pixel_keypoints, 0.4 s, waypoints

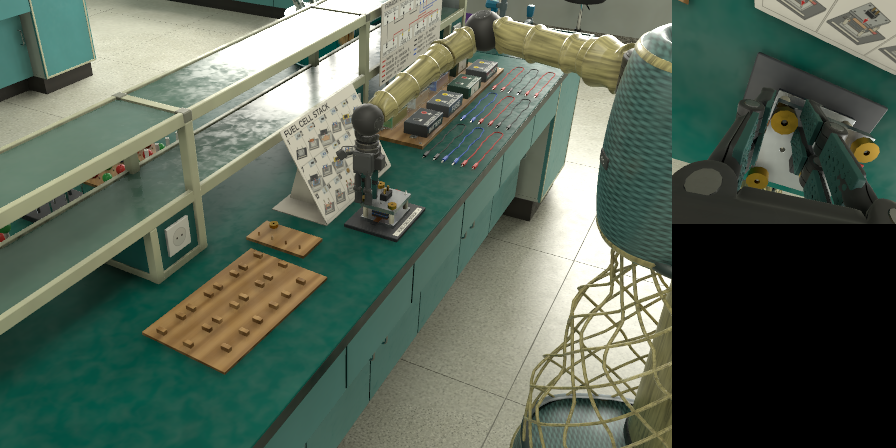R 86 -83 2025, 0 85 53, 40 -49 77, 29. Base. Camera 1934, 0 -85 -53

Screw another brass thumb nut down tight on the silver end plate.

R530399500527460502531450498 B500500500
